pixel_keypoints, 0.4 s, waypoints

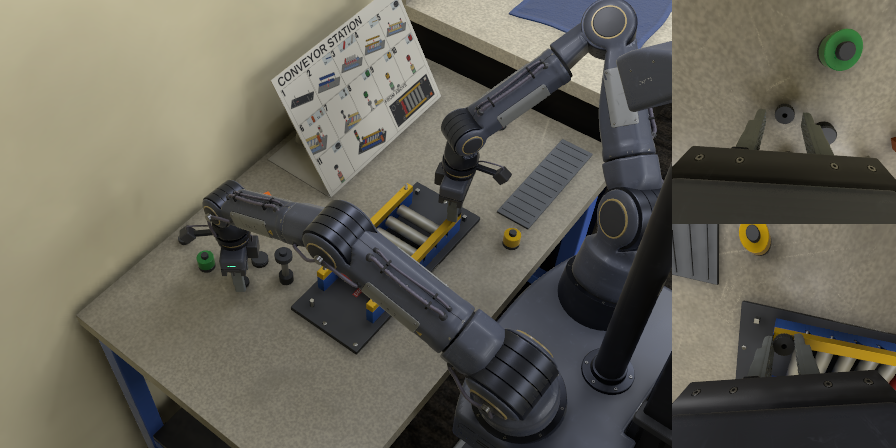R 245 -29 1773, 3 63 77, -37 73 -58, 25. L -192 105 1753, 4 64 77, 3 -77 64, 44. Base. Camera 1447, -3 -63 -77

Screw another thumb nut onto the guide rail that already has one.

R621419501618473496616483505 L399530508408565508405603508 B500500500
